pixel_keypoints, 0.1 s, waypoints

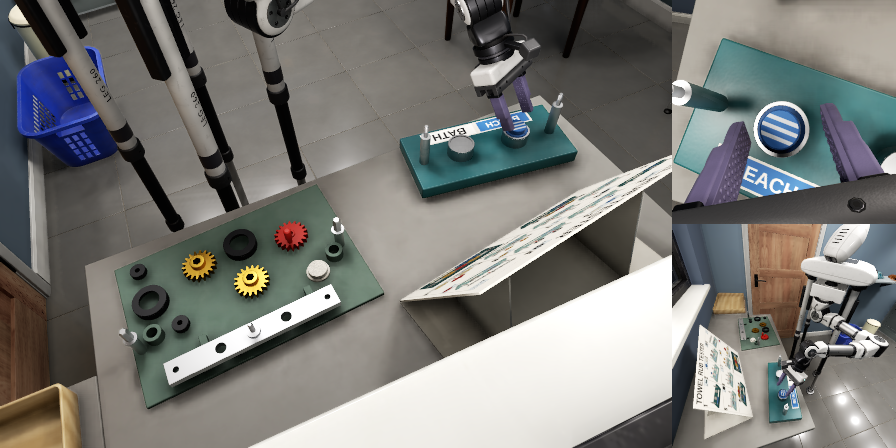R 341 -206 934, 45 77 46, -69 63 -37, 54. Camera 1580, -10 -59 -80

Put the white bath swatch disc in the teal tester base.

R646252475677328475650360476
